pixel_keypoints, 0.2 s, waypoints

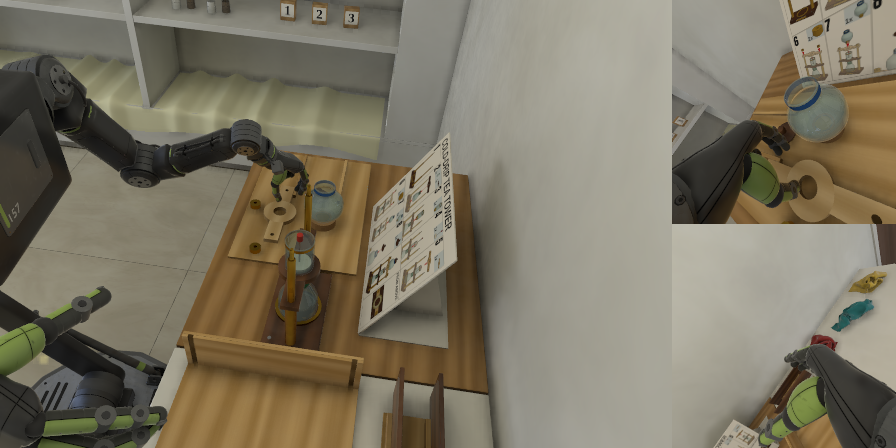R -181 113 440, 71 -18 69, 51 80 -32, 96, tips 15 -12 123, 21 106 124, 4 106 125, -13 107 122, -28 104 102. L -120 -79 1328, -7 73 68, -80 37 -47, 45, tips 15 -17 124, 24 -77 125, 7 -77 125, -10 -40 66, -22 -39 60. Base. Camera 1699, 7 -73 -68

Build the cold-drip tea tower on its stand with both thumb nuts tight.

R128789500263611500315790500i500500500r500500500 L453397502444460503462448500t500500500i500501500m500500501r500500499l500500499 B500500500
